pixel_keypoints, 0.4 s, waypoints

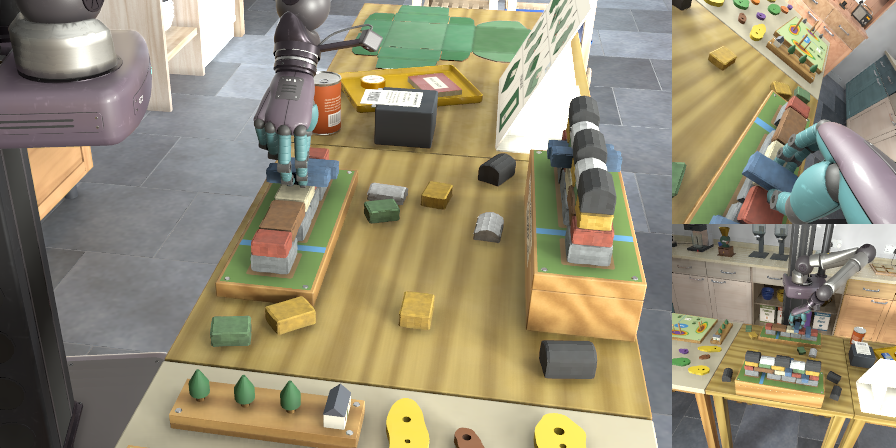R -52 -72 1225, 0 87 49, -19 49 -85, 20, tips 15 27 124, 24 62 126, 6 63 125, -10 43 56, -22 42 51. Base. Camera 627, 0 -87 -49

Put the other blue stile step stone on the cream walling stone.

R460302500465412502459432498t500498500i499503500m500502500r500499500l500500500 B500499500
